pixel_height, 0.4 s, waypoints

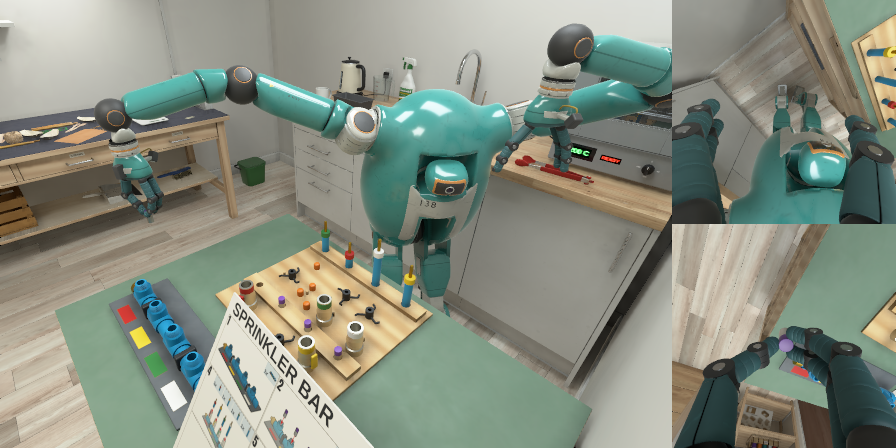R -472 463 789, 6 100 -3, 96 -7 -26, 6, tips 0 -13 145, 12 10 146, -12 10 146. L 430 304 734, 0 100 0, -99 0 -12, 126, tips 0 75 145, 12 -74 147, -12 -74 147. Base. Camera 635, 1 53 84, 100 -2 0

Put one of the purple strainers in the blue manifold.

R146209171500500500494t500505498i500496499m500495498 L529164330500500500500 B493475592
